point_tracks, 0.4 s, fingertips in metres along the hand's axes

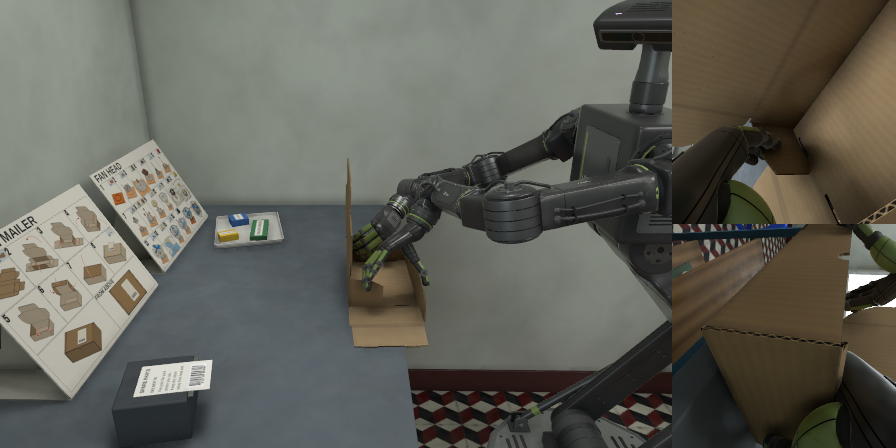R 69 76 1387, -75 61 26, -3 36 -93, 7, tips 15 30 124, 22 51 125, 4 53 125, -13 51 122, -28 51 110. L 135 135 1163, 7 100 -7, 100 -7 4, 96, tips 15 18 119, 23 -112 121, 2 -113 122, -13 -113 119, -28 -110 98. Base. Camera 605, -2 -93 -36
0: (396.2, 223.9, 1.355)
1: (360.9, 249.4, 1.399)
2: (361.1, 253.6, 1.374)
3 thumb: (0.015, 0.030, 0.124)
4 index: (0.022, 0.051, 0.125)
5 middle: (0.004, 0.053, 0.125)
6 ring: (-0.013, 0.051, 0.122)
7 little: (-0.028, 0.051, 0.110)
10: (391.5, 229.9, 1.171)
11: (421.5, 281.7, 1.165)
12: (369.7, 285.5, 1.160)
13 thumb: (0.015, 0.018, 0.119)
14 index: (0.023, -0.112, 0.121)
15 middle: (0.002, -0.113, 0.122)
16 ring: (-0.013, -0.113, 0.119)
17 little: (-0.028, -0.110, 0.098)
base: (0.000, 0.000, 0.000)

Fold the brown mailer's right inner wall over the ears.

0: (395.4, 223.1, 1.359)
1: (360.2, 249.1, 1.399)
2: (360.3, 252.2, 1.381)
3 thumb: (0.017, 0.051, 0.117)
4 index: (0.020, 0.040, 0.121)
5 middle: (0.005, 0.047, 0.123)
6 ring: (-0.012, 0.046, 0.121)
7 little: (-0.027, 0.048, 0.109)
10: (390.6, 231.5, 1.174)
11: (421.6, 282.8, 1.165)
12: (369.9, 287.4, 1.161)
14 index: (0.005, -0.103, 0.121)
15 middle: (0.022, -0.111, 0.120)
base: (0.000, 0.000, 0.001)
